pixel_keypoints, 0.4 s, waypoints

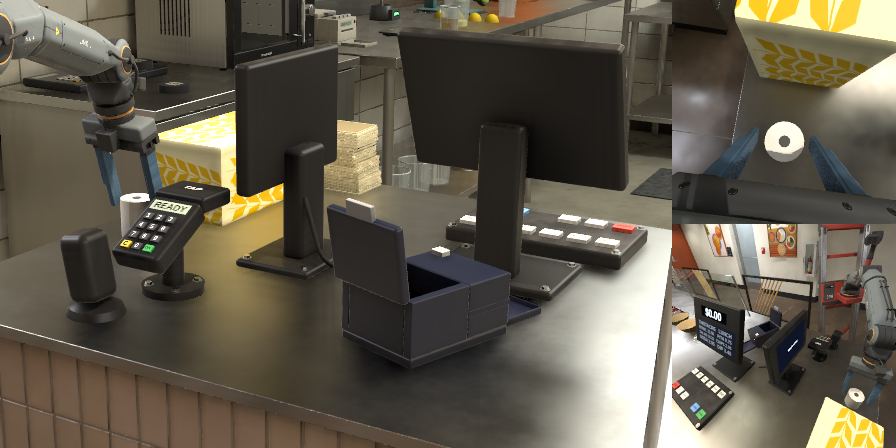R -358 -40 2012, 11 85 51, 87 17 -47, 84. Camera 625, 1 -95 -30

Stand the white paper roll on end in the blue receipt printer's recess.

R287378500281460499322473501
